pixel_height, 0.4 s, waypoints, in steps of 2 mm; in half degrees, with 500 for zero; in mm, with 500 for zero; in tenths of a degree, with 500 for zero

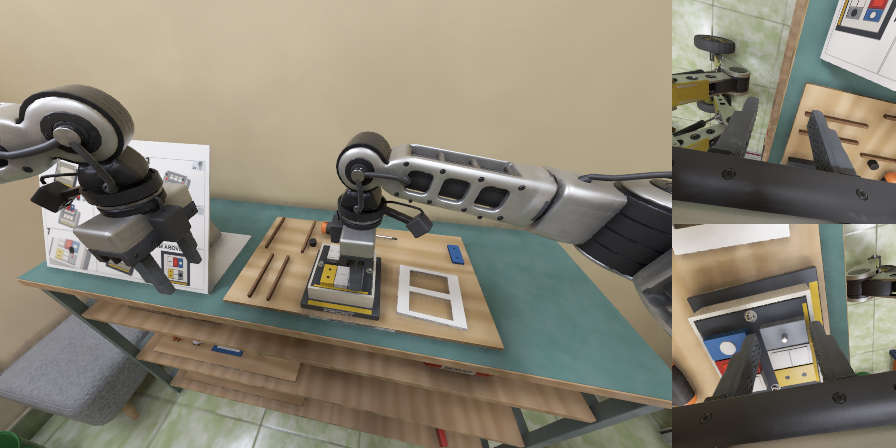R 39 319 271, 1 100 -1, -18 0 -98, 49. L -238 264 226, 0 100 0, 18 0 98, 49. Base. Camera 1207, 0 61 79, 100 0 0

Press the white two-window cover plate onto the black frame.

R394261456501499501483 L178270472 B499500500
